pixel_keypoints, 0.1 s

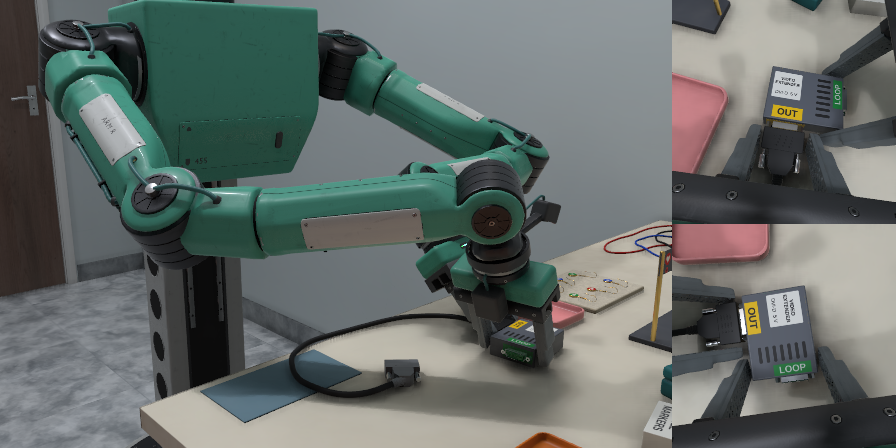R 218 148 785, 27 82 50, 74 15 -65, 68. L 214 129 854, 50 82 -27, -68 19 -71, 46. Camera 346, -1 -97 -23

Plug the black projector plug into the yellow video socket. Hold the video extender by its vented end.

R662561499643661501711693497 L608529501644653499670630503
